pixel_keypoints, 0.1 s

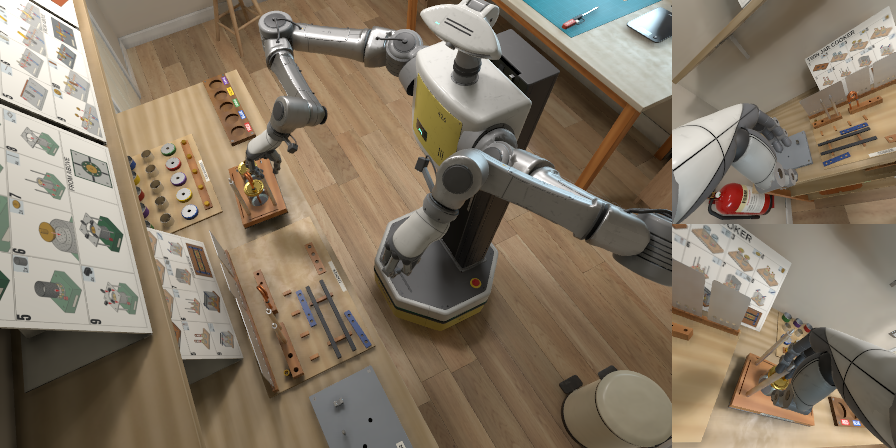R -203 -156 1281, 10 51 85, -99 13 4, 26, tips 15 30 134, 26 71 135, 5 74 137, -11 43 71. L 140 73 887, 8 51 85, 77 -58 28, 35, tips 14 -25 134, 26 -77 136, 7 -77 135, -11 -43 71. Base. Camera 2061, -8 -51 -85

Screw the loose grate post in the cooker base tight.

R421378493436418494426420493t500500500i493496499m502480490r500500499 L571508500576540499558562501t499500500i500501500r500500500 B500500500
